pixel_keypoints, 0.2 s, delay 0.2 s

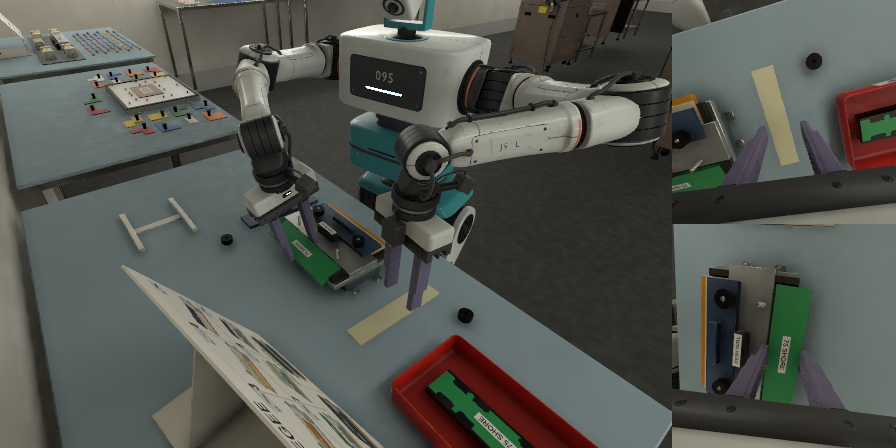R -72 44 797, 18 71 68, -78 53 -34, 49. L 114 115 673, 0 81 58, 51 50 -70, 52. Base. Camera 1404, 0 -81 -59

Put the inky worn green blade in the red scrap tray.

R448466501477519499451544502 L566524531574621534546585526 B500500500
